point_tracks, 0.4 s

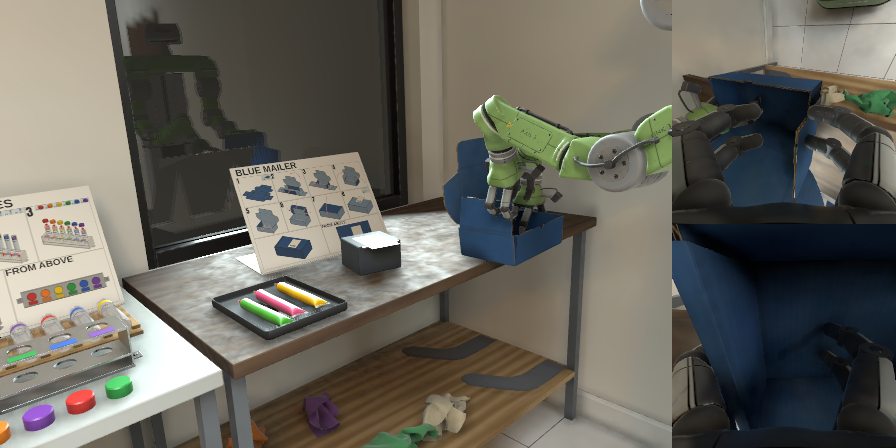R 543 33 1432, 3 97 25, -74 19 -65, 85, tips 18 -51 146, 18 50 146, -18 50 146, -18 -50 147. L 433 -40 1220, 36 75 56, -66 62 -42, 46, tips 18 31 131, 18 -31 131, -18 -31 131, -18 31 130. Base. Camera 426, -7 -97 -24
0: (528.4, 193.1, 1.401)
1: (534.3, 230.7, 1.465)
2: (516.1, 238.3, 1.398)
3: (0.018, -0.051, 0.146)
4: (0.018, 0.050, 0.146)
5: (-0.018, 0.050, 0.146)
6: (-0.018, -0.050, 0.147)
10: (504.7, 166.3, 1.153)
11: (505.9, 214.9, 1.206)
12: (519.8, 198.3, 1.234)
13: (0.018, 0.031, 0.131)
14: (0.018, -0.031, 0.131)
15: (-0.018, -0.031, 0.131)
16: (-0.018, 0.031, 0.130)
base: (0.000, 0.000, 0.000)

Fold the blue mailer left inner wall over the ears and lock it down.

0: (529.5, 200.3, 1.398)
1: (535.2, 236.9, 1.461)
2: (519.8, 245.2, 1.404)
3: (0.018, -0.050, 0.146)
4: (0.018, 0.045, 0.150)
5: (-0.018, 0.050, 0.147)
6: (-0.018, -0.049, 0.147)
10: (517.6, 176.4, 1.201)
11: (517.8, 222.9, 1.253)
12: (531.1, 207.0, 1.281)
16: (-0.018, 0.030, 0.130)
